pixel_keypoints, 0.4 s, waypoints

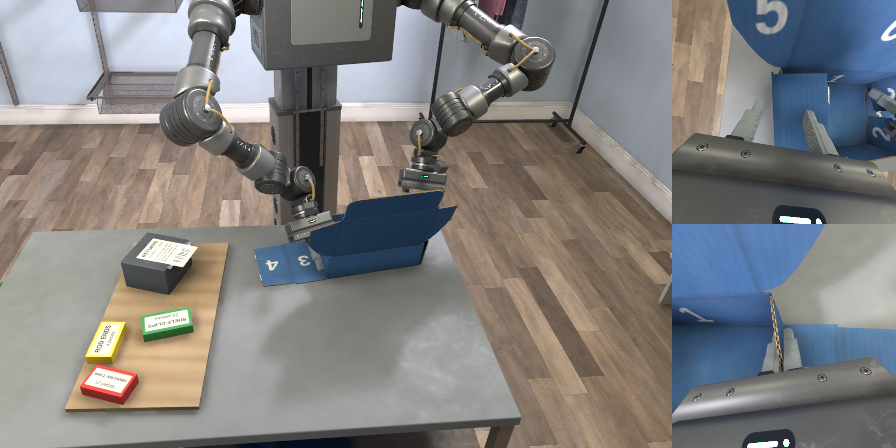R -34 99 1341, 31 95 -6, -88 26 -40, 2. L 203 -14 1384, -13 99 10, -99 -12 -11, 56. Base. Camera 876, 4 -82 -57

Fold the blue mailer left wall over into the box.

R471493503488562504482565506 L579433513565504510591504513 B500500500
